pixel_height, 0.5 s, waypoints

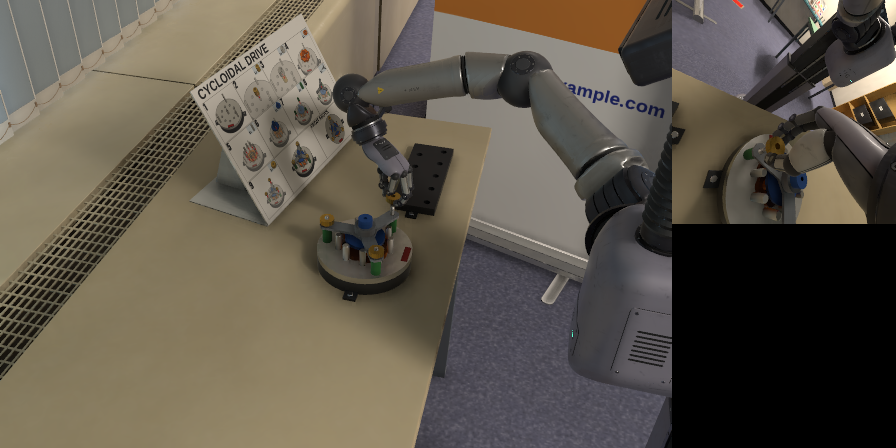R 104 784 1100, 0 100 0, 68 0 -73, 20, tips 12 21 104, 21 54 105, 5 54 105, -8 36 47. Base. Camera 903, 0 61 79, 100 0 0

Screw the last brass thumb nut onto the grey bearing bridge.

R392198113500500500486t501510497i499495498m500497499r500499501 B500500499
